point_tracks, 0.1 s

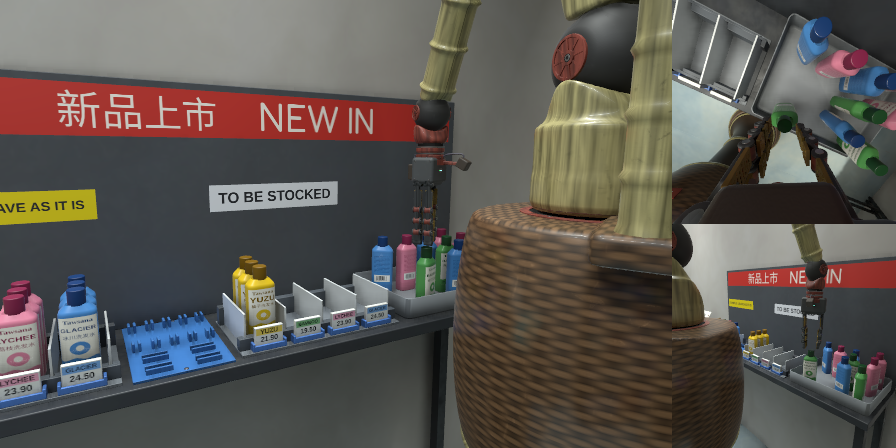R 214 24 1050, 0 99 16, 54 -13 83, 38. Base. Camera 368, 0 -99 -16
0: (428.1, 182.2, 1.031)
1: (421.5, 235.3, 1.026)
2: (430.9, 231.6, 1.074)
base: (0.000, 0.000, 0.000)

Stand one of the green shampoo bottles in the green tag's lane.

0: (428.0, 185.9, 1.032)
1: (421.3, 239.0, 1.027)
2: (430.9, 235.2, 1.075)
